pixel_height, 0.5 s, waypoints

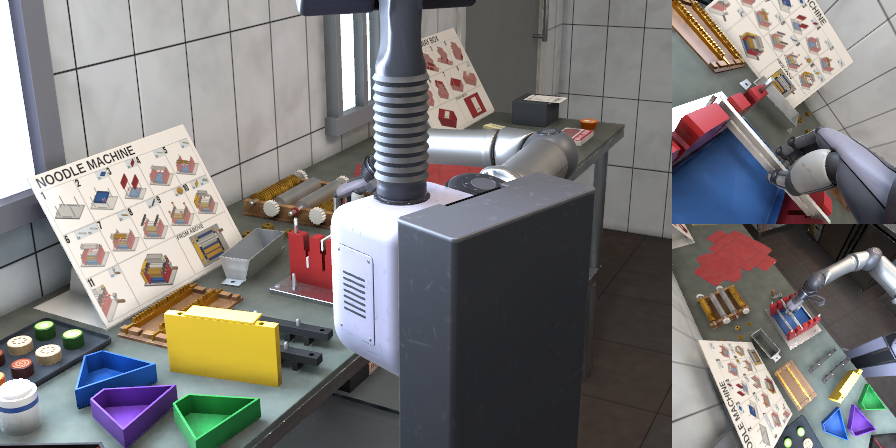R 8 617 1638, 0 100 3, -84 -2 55, 5, tips 13 31 105, 21 48 105, 6 49 105, -8 37 46. Base. Camera 714, -1 35 94, 100 3 0

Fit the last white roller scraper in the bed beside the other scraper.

R350231087500500500495t504515494i498492497m499493497r500500500 B500500500
